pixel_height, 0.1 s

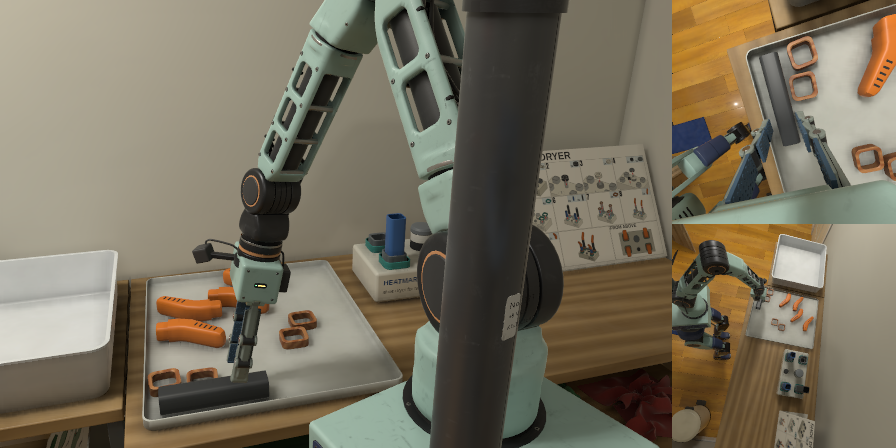R -148 530 790, -20 98 -6, -28 0 96, 43. Base. Camera 608, 0 35 94, 100 -1 0

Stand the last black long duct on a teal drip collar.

R239369057501500500500 B500500500
